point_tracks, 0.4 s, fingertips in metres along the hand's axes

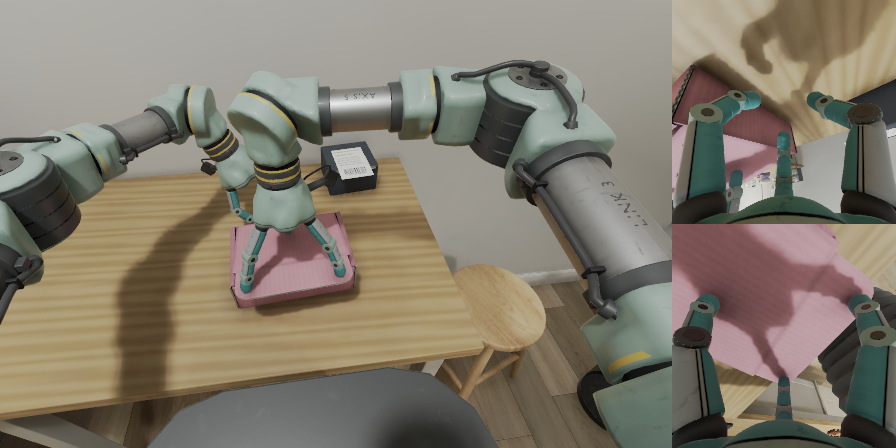R -72 56 537, 3 78 63, 19 61 -77, 142, tips 0 -82 147, 71 41 146, -71 41 147. L -140 -40 705, 41 62 67, -11 -69 72, 59, tips 0 37 147, 33 -19 146, -32 -19 147. Base. Head -8 46. Camera 1345, 0 -69 -72
0: (281.1, 196.3, 0.461)
1: (286.6, 226.4, 0.599)
2: (295.7, 296.5, 0.475)
3 thumb: (0.000, -0.082, 0.147)
4 index: (0.071, 0.041, 0.146)
5 middle: (-0.071, 0.041, 0.147)
10: (235.0, 162.3, 0.625)
11: (270.1, 192.6, 0.733)
12: (269.0, 216.7, 0.677)
13 thumb: (0.000, 0.037, 0.147)
14 index: (0.033, -0.019, 0.146)
15 middle: (-0.032, -0.019, 0.147)
base: (0.000, 0.000, 0.000)
head: (-0.137, 0.804)

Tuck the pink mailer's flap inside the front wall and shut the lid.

0: (285.8, 228.2, 0.468)
1: (288.2, 237.0, 0.611)
2: (299.0, 318.3, 0.507)
4 index: (0.071, 0.041, 0.147)
10: (245.2, 172.0, 0.624)
11: (278.7, 200.7, 0.733)
12: (278.3, 225.6, 0.676)
14 index: (0.032, -0.019, 0.146)
